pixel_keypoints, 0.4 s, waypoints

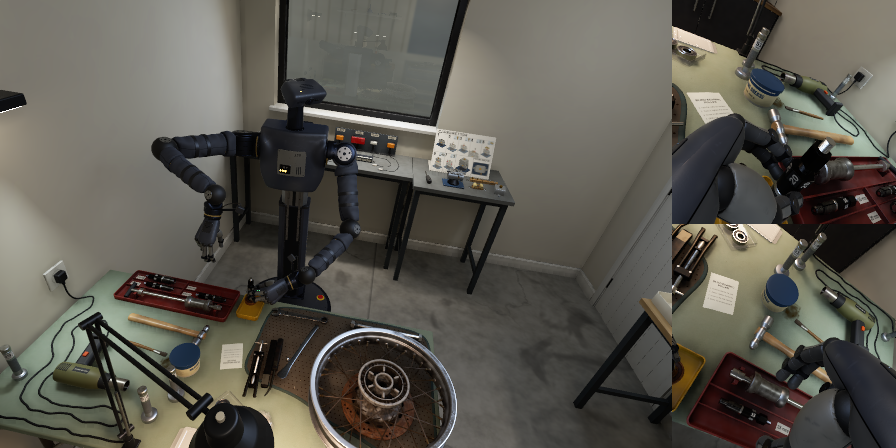R -448 104 1395, -3 67 74, -28 70 -65, 56, tips 15 11 124, 24 83 126, 6 83 125, -10 40 66, -21 40 59. L -329 263 1470, -93 9 36, 26 -50 82, 18, tips 15 -31 124, 24 -64 125, 5 -63 125, -10 -43 56, -22 -42 51. Base. Camera 1157, 11 -83 -54

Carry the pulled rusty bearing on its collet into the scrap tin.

R387521512403547500390560515t500507500i500490500m500490500r499500500l500499500 L443605511417603507415610515t505464483i496521491m500518491r500500500l500500500 B500500500
